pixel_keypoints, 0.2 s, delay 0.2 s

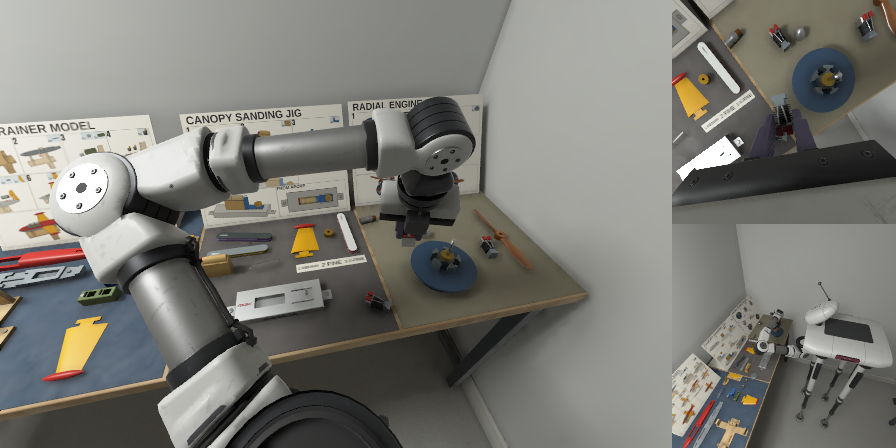R 137 16 471, 12 50 86, 98 9 -19, 24. Base. Head -11 43. Camera 497, 0 -73 -68

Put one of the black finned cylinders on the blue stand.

R638476474611523482623528486
